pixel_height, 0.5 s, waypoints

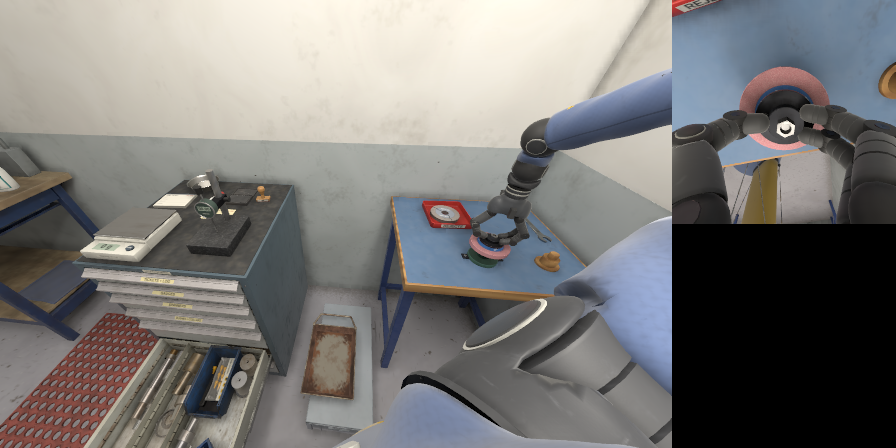R 543 534 580, 2 100 -2, 93 -2 -37, 33, tips 0 -28 158, 15 27 160, -15 28 160. Base. Head -32 38. Camera 629, 0 63 78, 100 1 0

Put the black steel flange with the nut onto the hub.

R490240087500500500485t500518492i500484493m500483493 B500500500 E501500
